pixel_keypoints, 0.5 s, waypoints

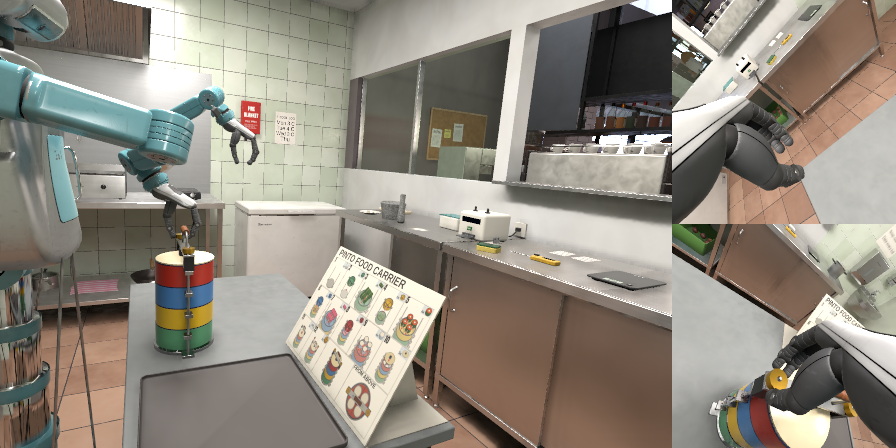R -419 27 1069, -6 99 16, 99 4 14, 25, tips 13 26 124, 24 66 125, 6 65 126. L -315 -217 1340, -6 98 16, -89 2 -45, 28, tips 15 -25 125, 21 -68 126, 4 -69 125. Base. Camera 1279, 6 -99 -16

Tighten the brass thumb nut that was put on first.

R346447500338516479352512519t503502500i499500500m500499500 L408350500399403498416404501t500500500i500500500m500500500 B500500500
